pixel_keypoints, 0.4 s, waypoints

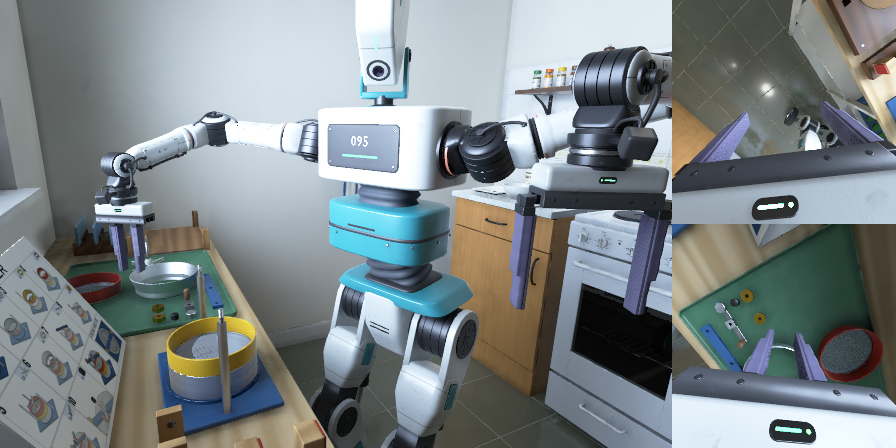R -523 108 1039, 0 97 24, -99 -4 15, 36. L 298 94 504, -1 97 24, -100 -3 7, 128. Base. Camera 484, 1 -97 -24

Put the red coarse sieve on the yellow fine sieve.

R270514571284577566268574572 L753469500 B500500500
